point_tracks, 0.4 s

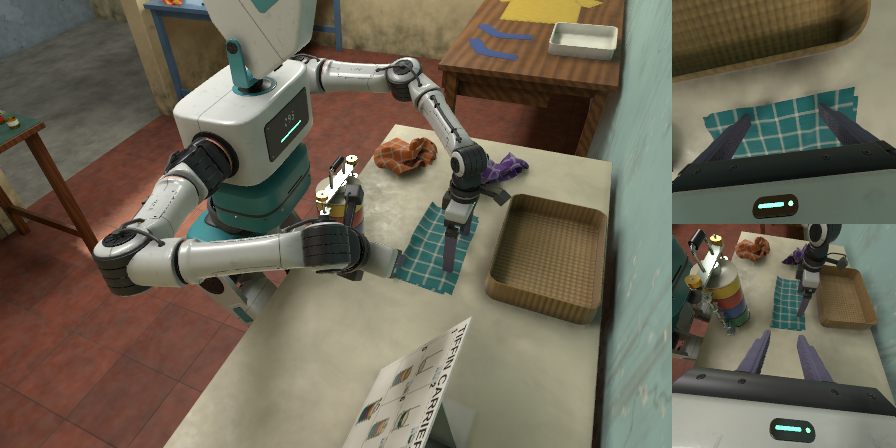R 89 58 870, 40 11 91, 87 29 -41, 50. L 300 60 1160, 7 75 66, -47 61 -64, 128. Base. Camera 855, -6 -75 -66
0: (360.6, 251.0, 0.760)
1: (366.0, 248.5, 0.884)
2: (400.3, 260.3, 0.855)
10: (461.1, 210.3, 1.080)
11: (446.5, 267.1, 1.112)
12: (464.4, 228.7, 1.207)
base: (0.000, 0.000, 0.000)

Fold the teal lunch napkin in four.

0: (360.6, 251.0, 0.760)
1: (366.1, 248.5, 0.884)
2: (400.3, 260.3, 0.855)
10: (458.3, 199.3, 1.067)
11: (446.1, 251.5, 1.113)
12: (459.5, 223.6, 1.181)
